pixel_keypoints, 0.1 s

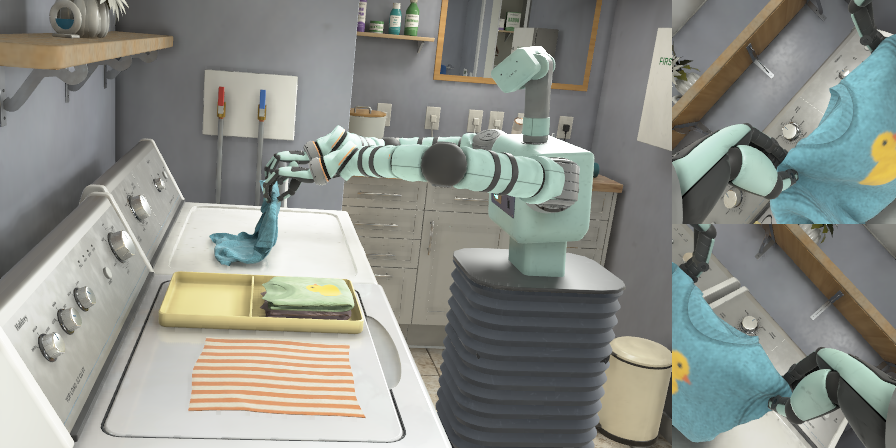R -165 -107 1867, -52 84 13, -83 -47 -30, 0, tips 13 33 104, 17 46 105, 3 45 104. L -147 -56 1685, -53 82 22, 84 52 13, 0, tips 14 -36 102, 18 -49 105, 4 -48 104. Base. Camera 529, 8 -96 -26

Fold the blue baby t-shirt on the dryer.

R466388503445448503439443503t501513495i499489496m500497498 L470409503447474503439468503t500492497i500508496m500502499 B500500500
